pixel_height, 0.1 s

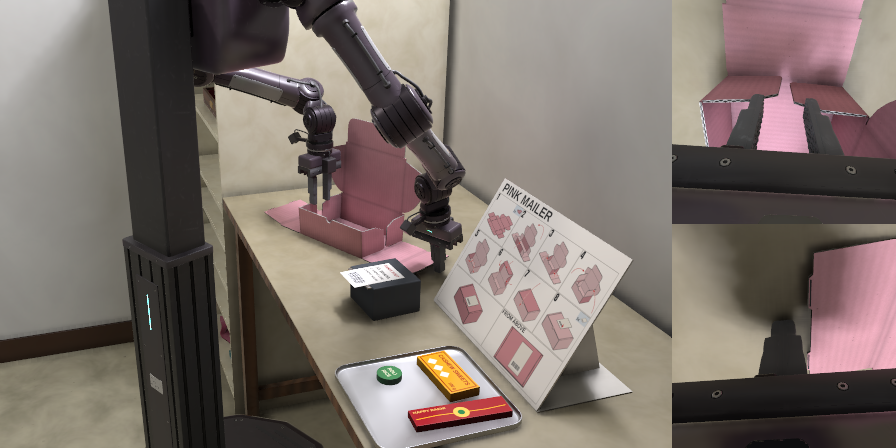R 235 809 1687, 12 99 12, -71 0 70, 0. L -44 747 1971, -1 100 -1, 71 1 71, 36. Base. Camera 827, 0 38 92, 100 0 0

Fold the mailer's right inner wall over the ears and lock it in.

R439265018500500500501 L318199073501500499501 B500500500
